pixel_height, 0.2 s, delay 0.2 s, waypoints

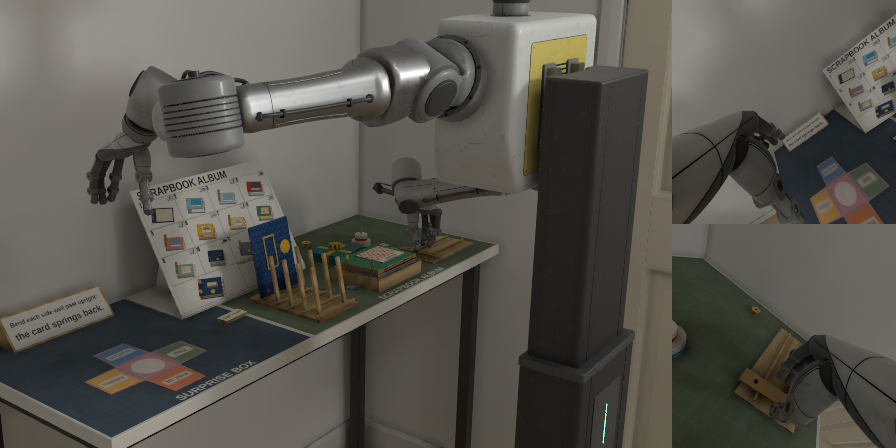R 226 728 2246, 0 100 0, 59 0 81, 34, tips 14 26 135, 26 76 135, 7 76 135, -11 43 71. L -370 427 1558, 0 100 0, 78 0 -62, 104, tips 9 10 133, 25 -112 135, 6 -113 135, -11 -113 131. Base. Camera 766, 0 29 96, 100 0 0

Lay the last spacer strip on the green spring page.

R420248023500500500500t500500500r500500500 L128200339500500499500 B500500500
